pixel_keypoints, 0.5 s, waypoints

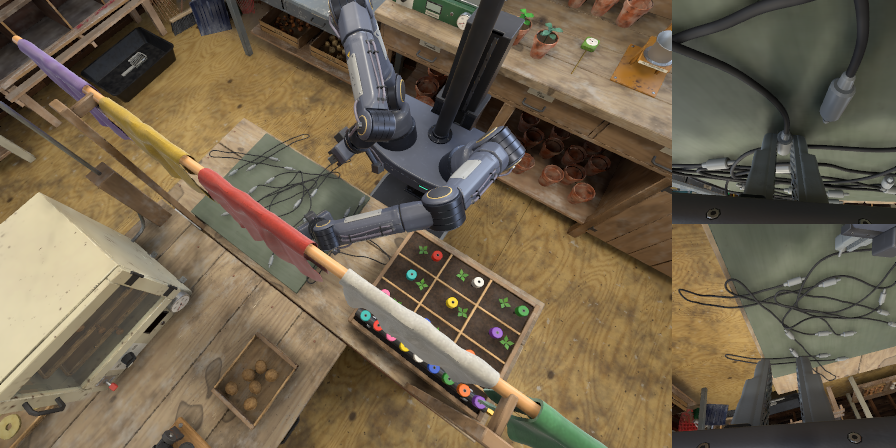R -1 -195 912, -41 12 91, -67 64 -38, 20. L -94 -15 1082, -32 -21 92, -83 53 -17, 11. Base. Camera 1018, -5 -38 -92

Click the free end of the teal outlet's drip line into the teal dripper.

R518377500 L481503499469495501475490499
